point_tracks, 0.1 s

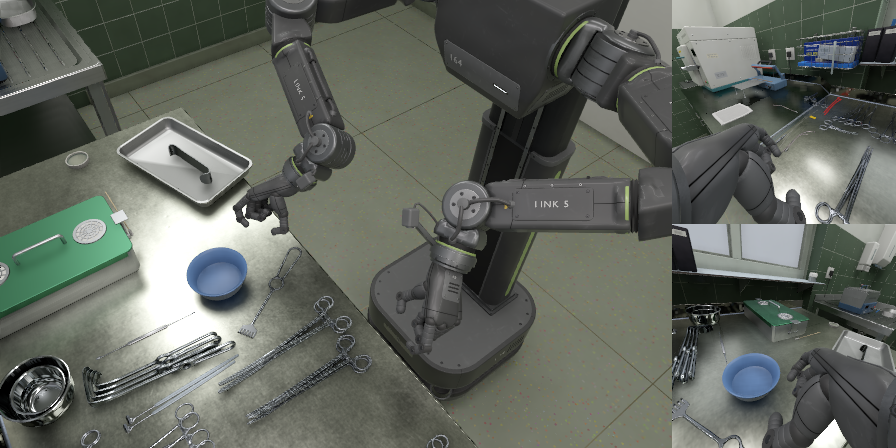R -136 14 968, -17 93 32, -94 -25 22, 27, tips 13 12 91, 13 67 91, 5 37 62, -9 34 56, -18 33 50. L 95 153 783, -55 60 58, -16 -76 64, 29, tips 13 -11 91, 13 -68 92, 5 -37 62, -9 -34 56, -18 -33 50. Camera 823, 0 -65 -76
0: (267.7, 166.1, 0.930)
1: (270.8, 234.4, 0.963)
2: (246.6, 227.7, 0.973)
3: (0.013, 0.012, 0.091)
4: (0.013, 0.067, 0.091)
5: (0.005, 0.037, 0.062)
6: (-0.009, 0.034, 0.056)
7: (-0.018, 0.033, 0.050)
10: (457.5, 284.4, 0.714)
11: (397.0, 314.2, 0.799)
12: (405.0, 344.1, 0.768)
13: (0.013, -0.011, 0.091)
14: (0.013, -0.068, 0.092)
15: (0.005, -0.037, 0.062)
16: (-0.009, -0.034, 0.056)
17: (-0.018, -0.033, 0.050)

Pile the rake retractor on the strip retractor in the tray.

0: (286.2, 190.9, 0.913)
1: (286.3, 259.5, 0.946)
2: (262.2, 251.2, 0.958)
10: (509.6, 306.5, 0.675)
11: (437.3, 332.3, 0.759)
12: (445.3, 364.8, 0.727)
13: (0.013, -0.010, 0.091)
14: (0.013, -0.068, 0.091)
15: (0.005, -0.036, 0.062)
16: (-0.009, -0.034, 0.055)
17: (-0.018, -0.033, 0.049)
